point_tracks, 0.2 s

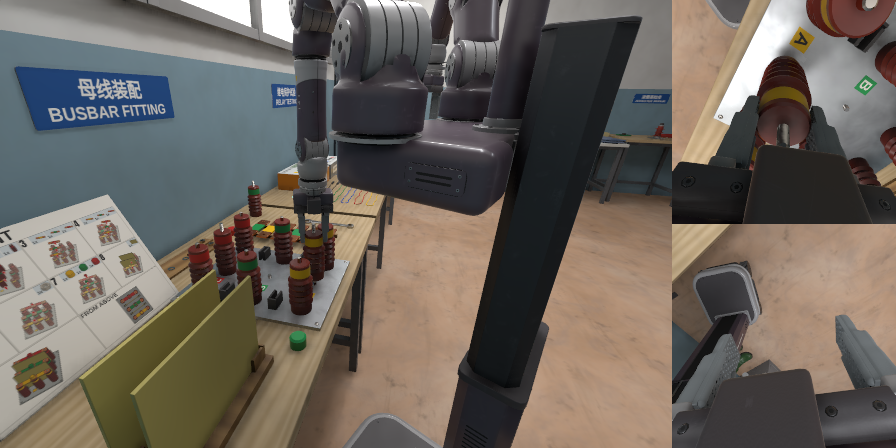R 305 -361 1043, -1 92 39, 64 -29 71, 94. L -57 32 803, -1 92 39, -99 4 -12, 46. Base. Camera 1351, 1 -92 -39
0: (430.8, 75.5, 0.997)
1: (418.4, 115.9, 1.003)
2: (433.1, 114.4, 1.084)
10: (311.9, 190.7, 0.757)
11: (299.8, 236.1, 0.799)
12: (325.5, 235.0, 0.807)
base: (0.000, 0.000, 0.000)

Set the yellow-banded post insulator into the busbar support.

0: (430.7, 75.6, 0.997)
1: (418.4, 116.0, 1.003)
2: (433.1, 114.5, 1.084)
10: (312.0, 192.9, 0.761)
11: (301.1, 238.0, 0.803)
12: (324.3, 237.0, 0.810)
